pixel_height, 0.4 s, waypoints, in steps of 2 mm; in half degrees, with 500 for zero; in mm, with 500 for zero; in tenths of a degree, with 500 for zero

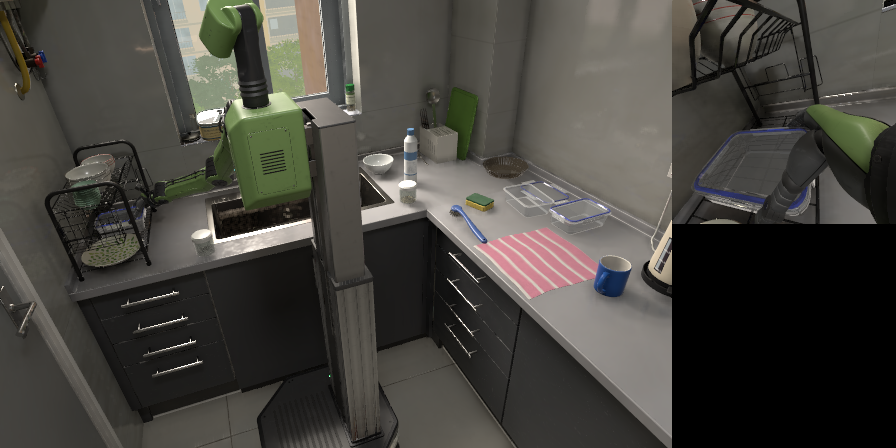R -878 784 1516, -74 65 -19, -25 -1 97, 96, tips 17 -26 117, 21 112 120, 4 106 124, -12 108 121. Base. Camera 1710, -4 51 86, 100 8 0

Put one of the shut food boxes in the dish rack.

R130215460499500500500t499529508i499472506m500488501r501497501 B500500500
